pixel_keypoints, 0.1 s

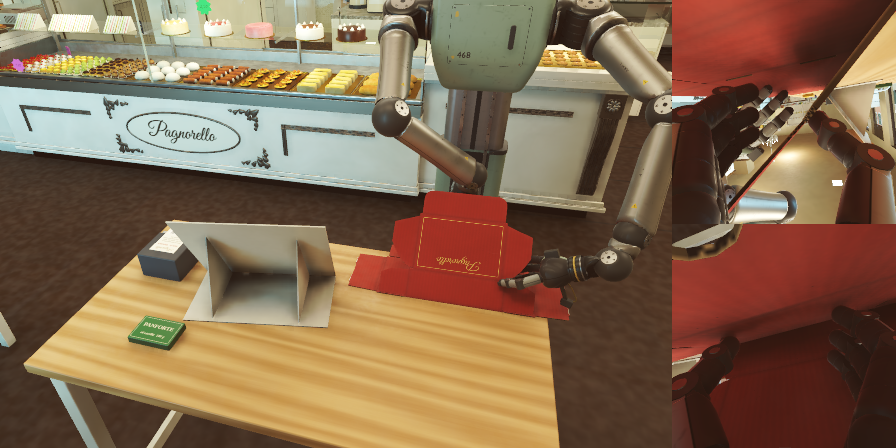R 314 115 1288, -23 91 -35, 89 5 -44, 83, tips 0 -51 145, 23 50 147, 0 50 147, -23 50 147. L 432 134 1204, -77 19 61, -55 29 -79, 45, tips 0 32 145, 23 -31 147, 0 -31 147, -23 -31 147. Base. Camera 1642, -3 -83 -55

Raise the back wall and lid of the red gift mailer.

R620503501594562503636566500t500499500i500500500m500500500r500500500 L720569496667586498673572493t500497500i500500500m500500500r500500500 B500500500
